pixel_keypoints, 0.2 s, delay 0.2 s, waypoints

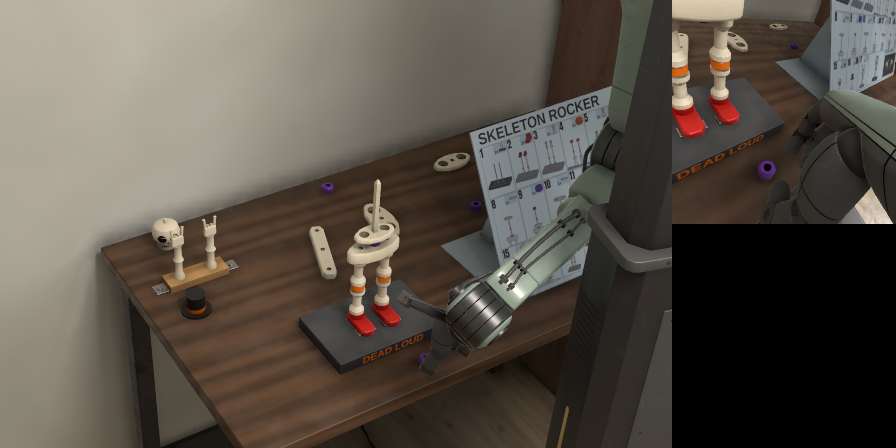R 156 201 1718, -31 67 67, 44 -53 73, 20, tips 22 29 129, 23 84 130, 8 52 89, -13 49 80. Base. Camera 1216, 3 -80 -60

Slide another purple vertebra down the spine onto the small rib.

R619626516586710514595685515t500500500i500500500m499500500r500500500 B500500500
